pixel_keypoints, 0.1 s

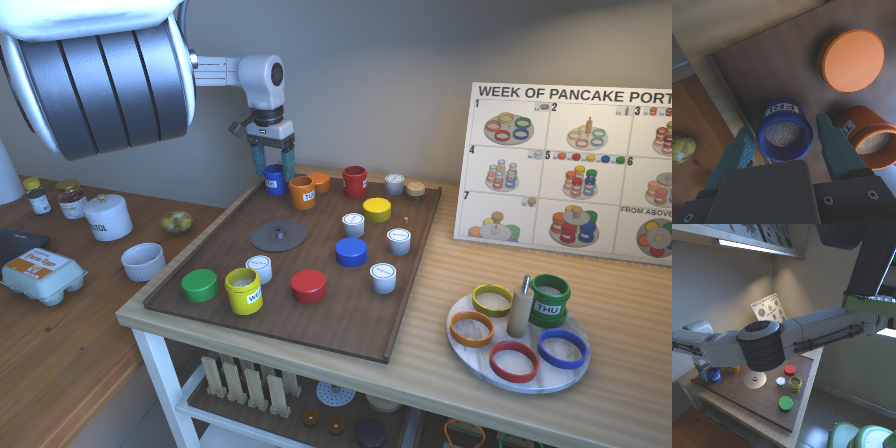R -139 -119 1077, 5 84 54, 87 23 -43, 69. Base. Camera 531, -5 -84 -54

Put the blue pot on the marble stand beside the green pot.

R432346500426417496452425504 B500500500
